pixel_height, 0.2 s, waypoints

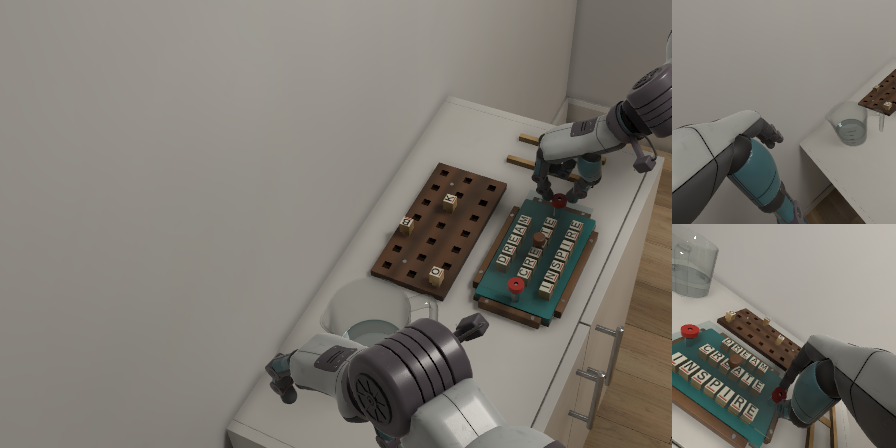R 261 1173 1056, -5 100 1, -92 -5 39, 6, tips 15 39 153, 24 77 155, 9 55 87. L -77 935 528, -1 100 -1, 76 0 -65, 119, tips 22 14 152, 30 -130 154, 6 -130 154. Camera 1242, -7 75 65, 100 9 0

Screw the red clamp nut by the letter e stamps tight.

R560193070500500500509t503494501i501505499m500500499 L344416307
